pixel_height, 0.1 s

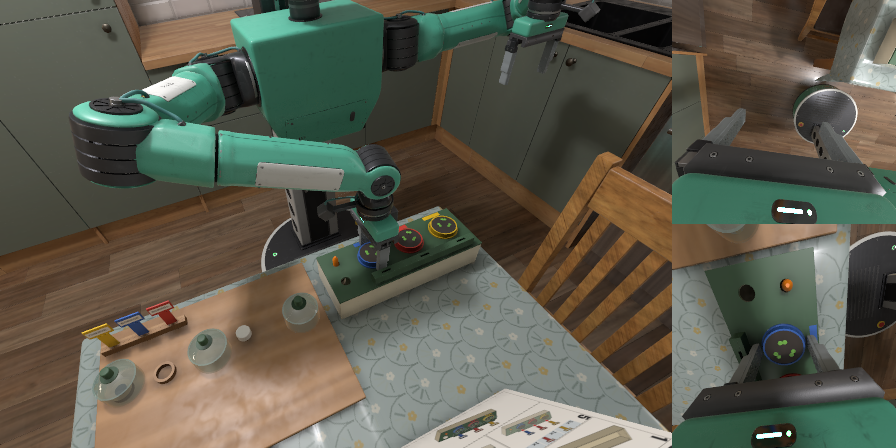R 44 553 462, 0 100 0, -41 0 91, 67. L 434 350 835, 1 100 0, -91 1 -42, 110. Camera 635, -4 71 70, 100 6 0

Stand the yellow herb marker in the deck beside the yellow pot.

R371247095 L523072285500500500500
